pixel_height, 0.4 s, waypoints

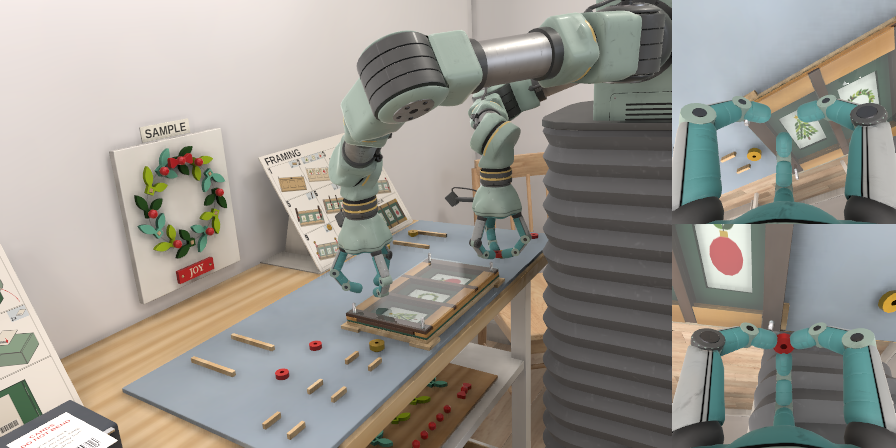R 283 429 1124, 0 100 0, 86 -1 50, 16, tips 0 -17 132, 14 8 133, -14 8 133. L 25 429 1005, 5 100 7, 58 -9 81, 32, tips 0 24 132, 20 -12 132, -21 -12 132. Base. Camera 492, -3 28 96, 100 9 0

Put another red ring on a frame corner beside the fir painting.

R495256064500500501486t500503498i495497497m504498498 L312320057492500506499t500501500i500500500m500500500 B500500500
